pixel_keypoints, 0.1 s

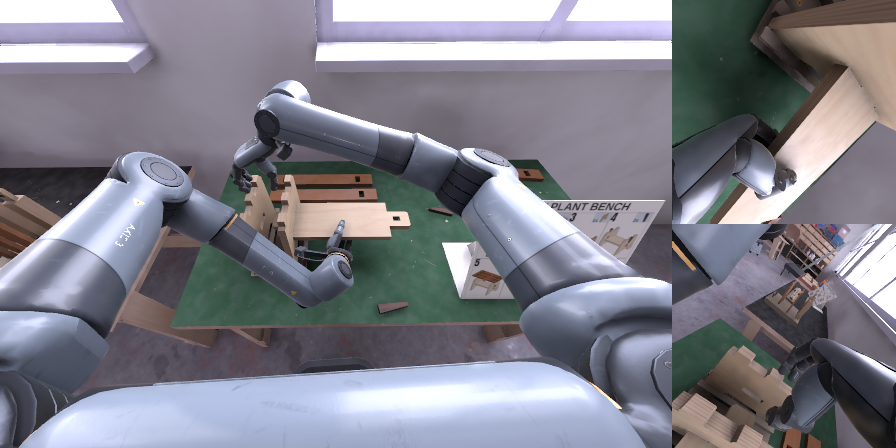R -194 -96 569, 0 59 81, -100 1 0, 50, tips 17 14 124, 27 79 125, 6 80 124, -16 80 121. L 16 11 669, 24 -81 54, 7 -54 -84, 12, tips 17 -32 123, 25 -61 124, 6 -60 124, -14 -59 121. Base. Camera 1443, 0 -59 -81

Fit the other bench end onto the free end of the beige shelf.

R392386488425446491395446491t500500500i500500500m500500500r500500500 L494558499505501506504506491t501474490i499516494m500510495r500502499 B500500500
